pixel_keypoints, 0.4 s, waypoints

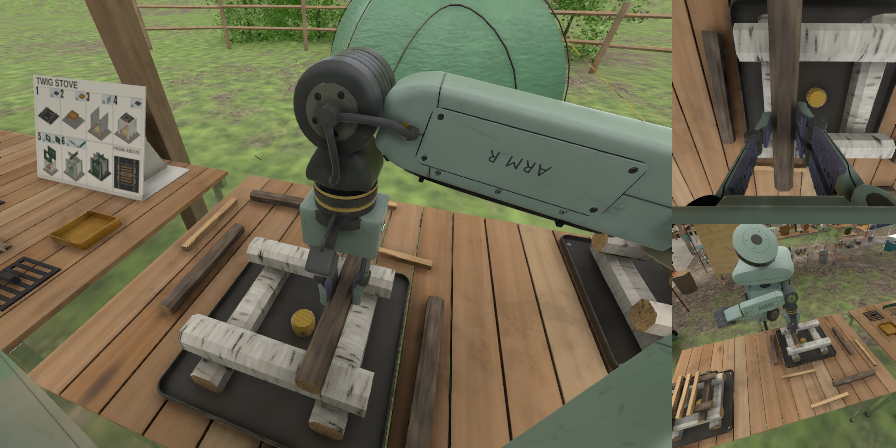R 10 88 386, 0 77 64, -95 -20 24, 27. Base. Camera 458, 0 -77 -64

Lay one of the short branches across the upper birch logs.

R509513563520609554495599547 B500500500
